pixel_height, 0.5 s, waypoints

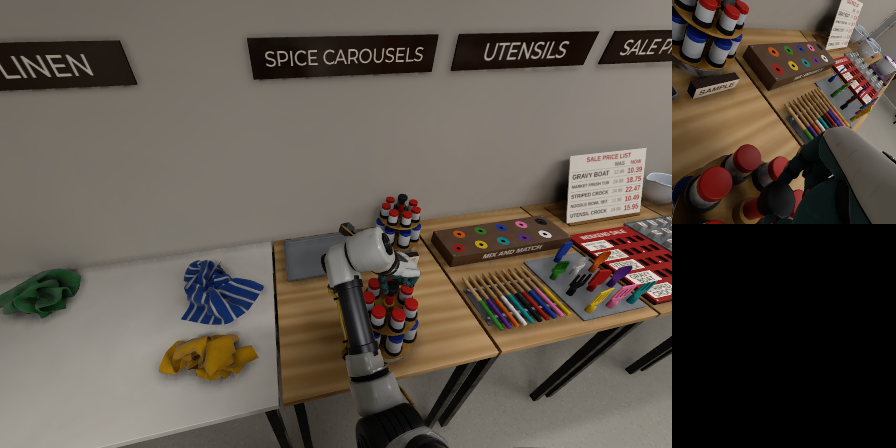R 141 553 449, 0 100 0, 82 0 58, 16, tips 14 25 124, 16 68 125, 7 45 62, -10 43 56, -22 42 51. Base. Head -16 38. Camera 781, 0 62 79, 100 0 0

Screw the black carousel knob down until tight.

R391285229500505500485t514535486i505467486m500500500r500500500l501499500 B500500500 E499500
